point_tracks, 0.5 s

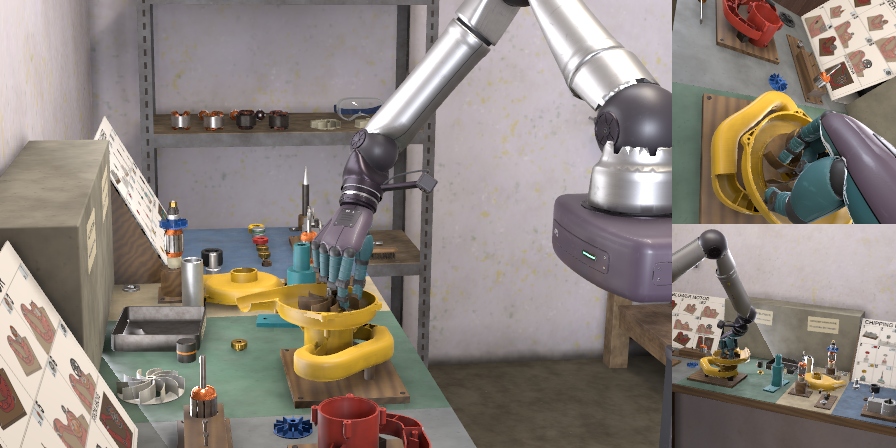R 22 111 1659, -1 97 23, -44 21 -88, 17, tips 15 25 124, 15 69 125, 6 44 74, -10 40 66, -22 39 59. Base. Camera 604, 1 -97 -23
0: (350.4, 218.9, 1.631)
1: (354.6, 292.8, 1.675)
2: (344.4, 299.2, 1.643)
3: (0.015, 0.025, 0.124)
4: (0.015, 0.069, 0.125)
5: (0.006, 0.044, 0.074)
6: (-0.010, 0.040, 0.066)
7: (-0.022, 0.039, 0.059)
base: (0.000, 0.000, 0.000)

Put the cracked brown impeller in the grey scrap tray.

0: (350.5, 218.9, 1.631)
1: (352.3, 294.2, 1.668)
2: (346.7, 297.7, 1.650)
3: (0.015, 0.033, 0.124)
4: (0.016, 0.061, 0.125)
5: (0.006, 0.044, 0.073)
7: (-0.021, 0.039, 0.059)
